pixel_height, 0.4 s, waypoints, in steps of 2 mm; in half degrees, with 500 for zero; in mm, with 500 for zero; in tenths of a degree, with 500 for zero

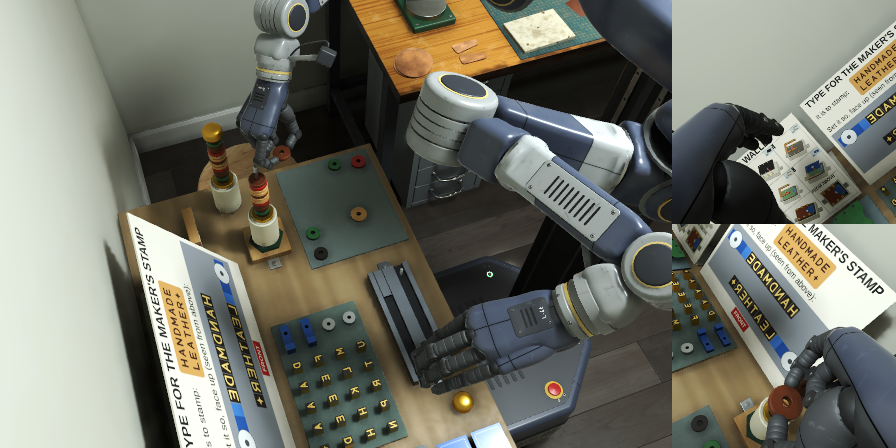R -90 956 737, 23 96 -15, -57 1 -82, 15, tips 18 26 107, 17 67 108, 7 45 65, -10 42 57, -22 41 52. L 153 761 302, -25 97 -5, 95 26 18, 96, tips 15 12 123, 21 -106 124, 4 -106 125, -13 -107 122, -28 -104 102. Base. Camera 2022, 0 85 53, 100 0 0

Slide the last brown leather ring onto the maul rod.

R256165538500502501485t499503499i501495498m500500500r500499500l501499500 L467354630 B500500500
